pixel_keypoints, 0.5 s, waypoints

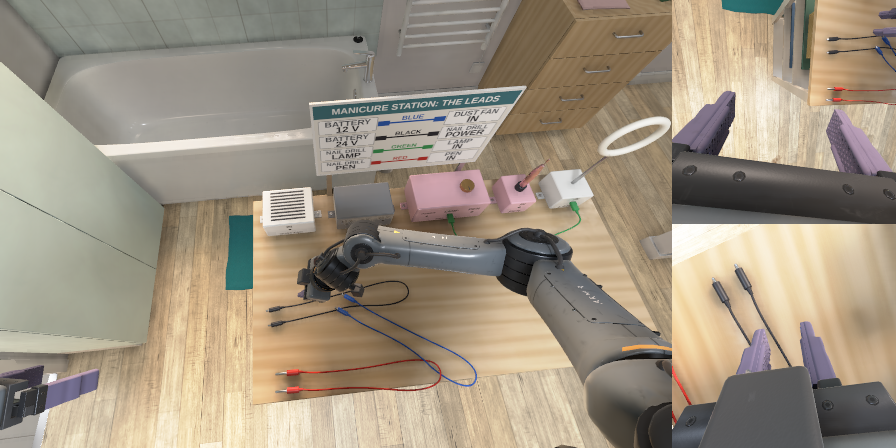R -79 161 794, -40 33 85, 9 -91 40, 34. L -410 230 457, 21 17 96, 98 -4 -20, 94. Base. Head -19 66. Camera 1726, 0 -41 -91

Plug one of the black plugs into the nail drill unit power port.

R459595518446631509444600508 L124781499256733499195726500 B500500500
